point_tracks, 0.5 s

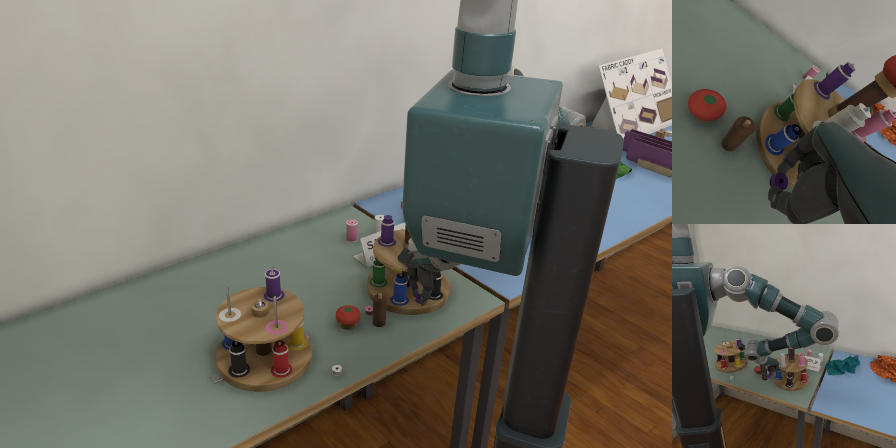R 180 155 1336, 1 87 49, -36 -45 82, 7, tips 15 31 124, 15 63 125, 6 44 67, -10 41 59, -21 41 53. Base. Camera 885, -1 -87 -50
0: (421.8, 247.1, 1.277)
1: (421.4, 298.1, 1.325)
2: (415.5, 291.3, 1.347)
3: (0.015, 0.031, 0.124)
4: (0.015, 0.063, 0.125)
5: (0.006, 0.044, 0.067)
6: (-0.010, 0.041, 0.059)
7: (-0.021, 0.041, 0.053)
base: (0.000, 0.000, 0.000)

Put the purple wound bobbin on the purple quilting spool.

0: (373.7, 222.5, 1.233)
1: (374.7, 275.1, 1.284)
2: (370.1, 270.3, 1.300)
3: (0.015, 0.034, 0.124)
4: (0.016, 0.058, 0.124)
7: (-0.021, 0.040, 0.054)
